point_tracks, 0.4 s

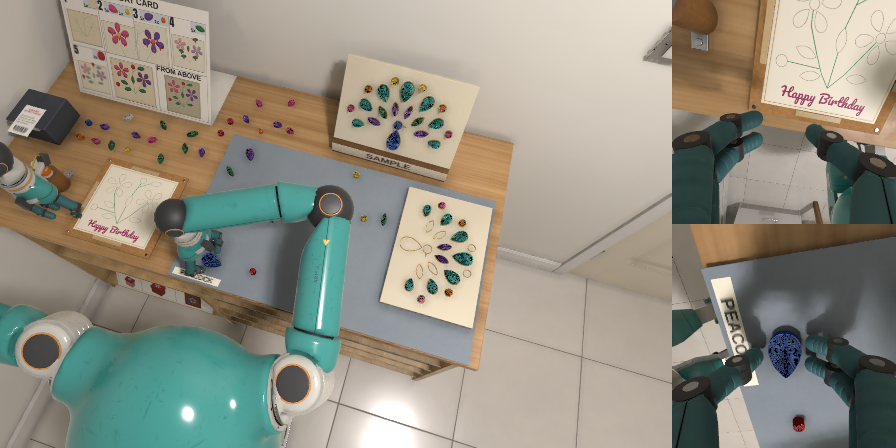R -311 82 1032, -1 40 91, 37 -85 38, 39, tips 0 -28 145, 12 28 147, -12 28 146. L -632 -28 991, -1 39 92, 99 13 -5, 40, tips 0 29 145, 12 -28 147, -12 -28 147. Base. Camera 1812, 1 -40 -92
0: (191.3, 238.4, 0.922)
1: (200.3, 267.7, 1.021)
2: (212.1, 246.2, 1.043)
3: (0.000, -0.028, 0.145)
4: (0.012, 0.028, 0.147)
5: (-0.012, 0.028, 0.146)
10: (29.0, 186.8, 0.880)
11: (75.1, 212.8, 0.989)
12: (50.3, 209.4, 0.992)
13: (0.000, 0.029, 0.145)
14: (0.012, -0.028, 0.147)
15: (-0.012, -0.028, 0.147)
base: (0.000, 0.000, 0.000)

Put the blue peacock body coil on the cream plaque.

0: (192.2, 239.4, 0.927)
1: (200.9, 268.7, 1.025)
2: (212.9, 246.8, 1.048)
3: (0.000, -0.029, 0.145)
5: (-0.012, 0.029, 0.146)
10: (29.1, 186.8, 0.881)
11: (75.2, 212.8, 0.989)
12: (50.4, 209.3, 0.992)
13: (0.000, 0.030, 0.146)
